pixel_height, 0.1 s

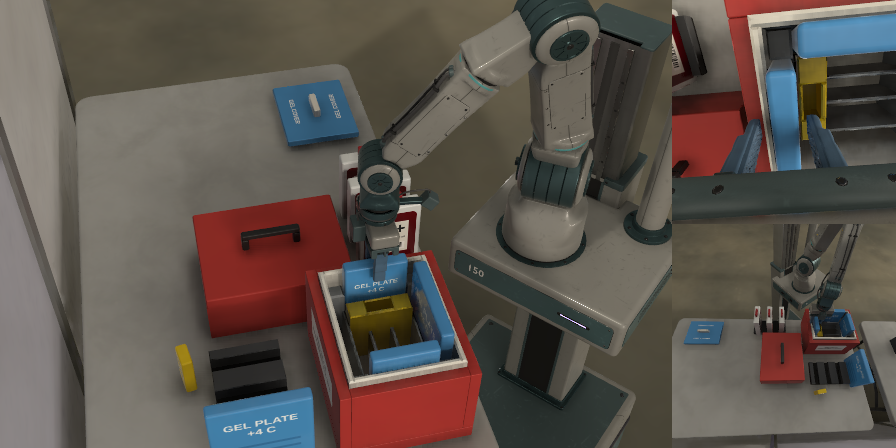R 60 1178 1094, -1 100 0, 22 0 -98, 44. Base. Camera 1391, 0 70 71, 100 1 0

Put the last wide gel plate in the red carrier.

R374260219 B500500500
